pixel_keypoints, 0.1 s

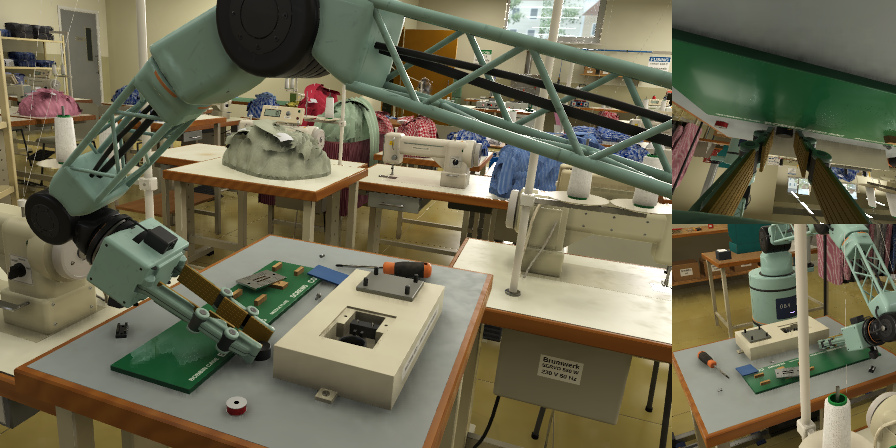R -127 167 799, 83 56 -6, 24 -26 93, 40. Base. Camera 417, 5 -96 -28

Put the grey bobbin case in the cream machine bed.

R348599500410672522416661479
